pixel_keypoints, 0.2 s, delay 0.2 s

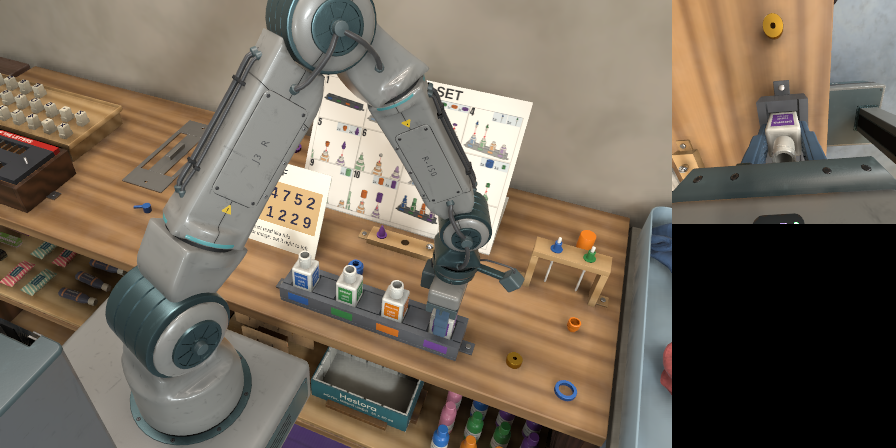R 180 158 969, 0 73 68, -40 63 -67, 37. Base. Camera 832, 0 -73 -68

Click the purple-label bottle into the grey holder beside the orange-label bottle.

R614575511609630508600664513
